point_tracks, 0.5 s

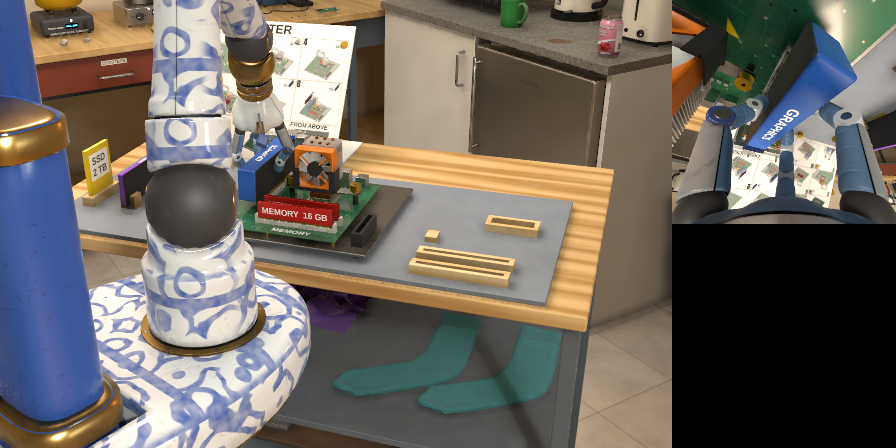R -130 -113 1518, 3 71 70, -94 -23 27, 42, tips 0 -28 150, 22 18 148, -24 19 148. Base. Camera 638, -2 -90 -43
0: (255.9, 105.0, 1.434)
1: (278.1, 163.1, 1.510)
2: (246.2, 155.8, 1.527)
3: (0.000, -0.028, 0.150)
4: (0.022, 0.018, 0.148)
5: (-0.024, 0.019, 0.148)
base: (0.000, 0.000, 0.000)

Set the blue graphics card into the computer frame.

0: (255.6, 102.8, 1.432)
1: (273.7, 160.2, 1.510)
2: (249.5, 154.6, 1.522)
3: (0.000, -0.010, 0.138)
4: (0.019, 0.010, 0.146)
5: (-0.022, 0.009, 0.146)
